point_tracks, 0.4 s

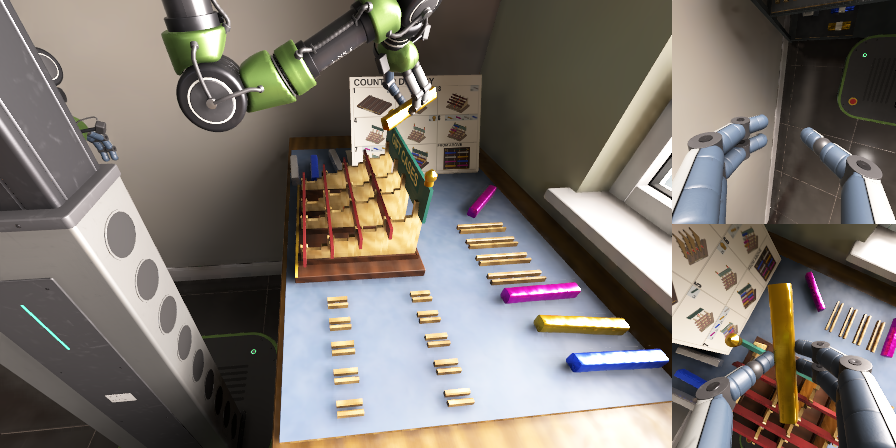R 159 -267 676, 39 54 74, 59 47 -65, 19, tips 0 -18 145, 12 19 146, -12 18 146. L -593 -154 790, 6 42 90, 10 90 -43, 36, tips 0 27 146, 12 -26 147, -12 -26 147. Base. Camera 523, 1 -77 -64
0: (394.1, 49.4, 0.587)
1: (400.7, 100.1, 0.689)
2: (413.9, 103.9, 0.663)
3: (0.000, -0.018, 0.145)
4: (0.012, 0.019, 0.146)
5: (-0.012, 0.018, 0.146)
10: (65.0, 131.0, 0.681)
11: (102.7, 172.1, 0.778)
12: (107.4, 154.6, 0.801)
13: (0.000, 0.027, 0.146)
14: (0.012, -0.026, 0.147)
15: (-0.012, -0.026, 0.147)
base: (0.000, 0.000, 0.000)

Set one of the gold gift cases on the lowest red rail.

0: (342.0, 83.7, 0.599)
1: (358.1, 128.2, 0.698)
2: (367.2, 128.8, 0.684)
3: (0.000, -0.009, 0.143)
4: (0.012, 0.010, 0.143)
5: (-0.012, 0.011, 0.144)
10: (64.8, 130.9, 0.681)
11: (102.5, 172.2, 0.778)
12: (107.3, 154.5, 0.802)
